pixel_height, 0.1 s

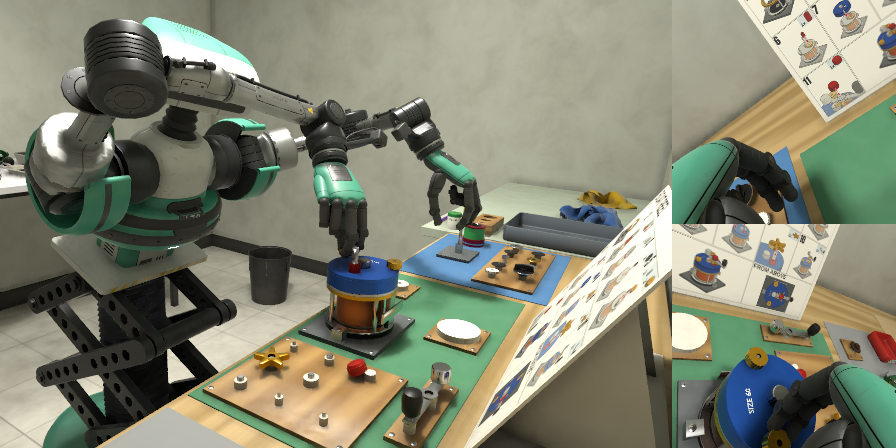R 30 237 771, 0 100 0, 34 0 -94, 14, tips 14 32 124, 24 61 125, 6 62 125, -11 43 56, -22 42 51. L 235 223 932, 0 100 0, -89 0 45, 29, tips 15 -24 124, 24 -69 125, 6 -69 125, -10 -40 66, -22 -40 59. Base. Camera 356, 1 25 97, 100 -5 0

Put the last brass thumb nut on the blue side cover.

R346246118500555501486t505518494i497489496m500493498r500500500l500500500 L449220132500500500501t500501501i500500500m499500501r500500500l501500499 B500500500
